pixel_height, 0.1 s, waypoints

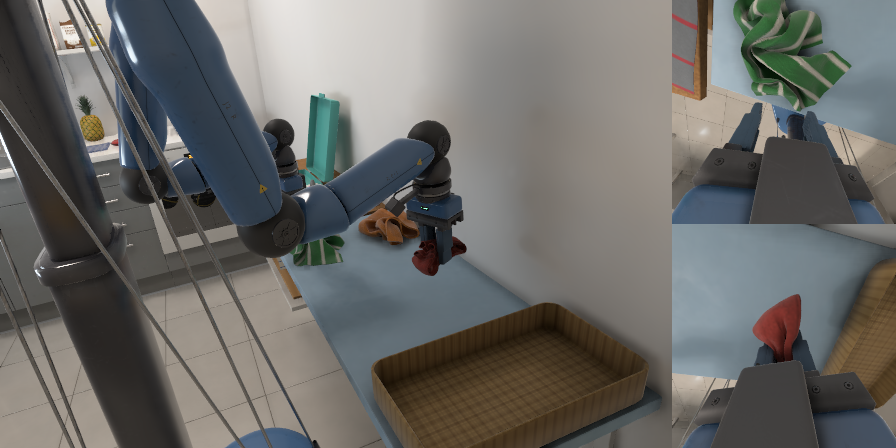R 153 416 760, 6 100 2, 66 -3 -75, 25. L -162 434 1053, 0 100 0, 50 0 -87, 60. Base. Camera 540, -4 40 92, 99 11 0

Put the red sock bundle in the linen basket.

R461259130495461497499 L292219106500499500499 B500500500
